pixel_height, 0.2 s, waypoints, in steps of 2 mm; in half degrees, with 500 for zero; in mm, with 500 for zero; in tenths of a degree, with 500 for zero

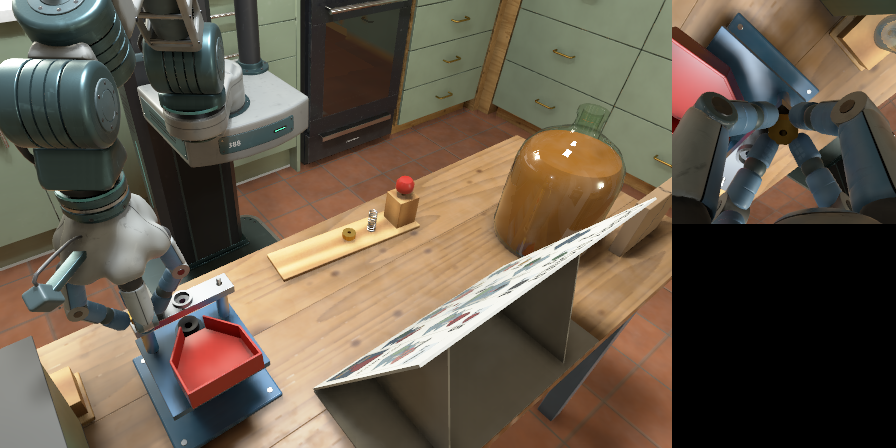R -209 448 343, 0 100 0, -57 0 82, 21, tips 0 -20 158, 19 0 157, 0 20 157, -21 0 157. Base. Camera 1354, 3 66 75, 100 -5 0

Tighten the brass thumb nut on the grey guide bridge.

R138308452500523501506t500496500i504500500m500504500r496500500 B500500500
